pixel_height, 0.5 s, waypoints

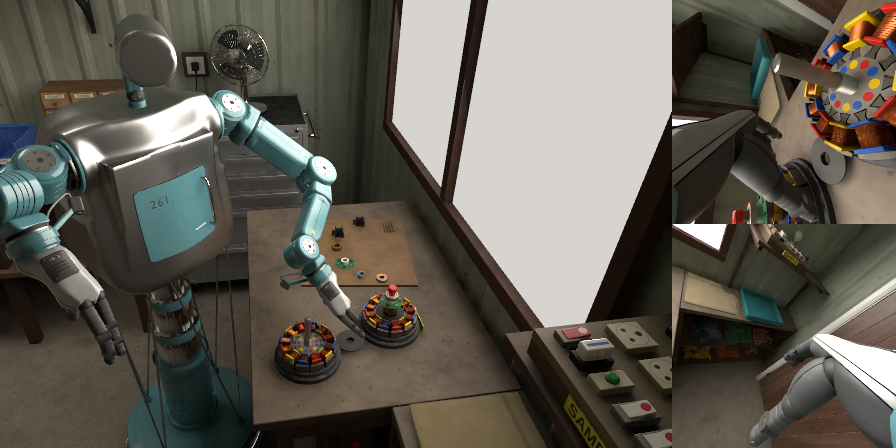R -344 523 513, 0 100 0, 79 0 -62, 96, tips 15 -12 123, 21 106 124, 4 106 125. L 58 875 915, 45 86 24, -48 0 88, 71, tips 15 12 123, 16 -105 124, 6 -44 75. Base. Camera 960, 1 54 84, 100 -2 0

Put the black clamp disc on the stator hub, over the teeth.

L349324066499500500489t500491501i500504501m500500499 B500500500
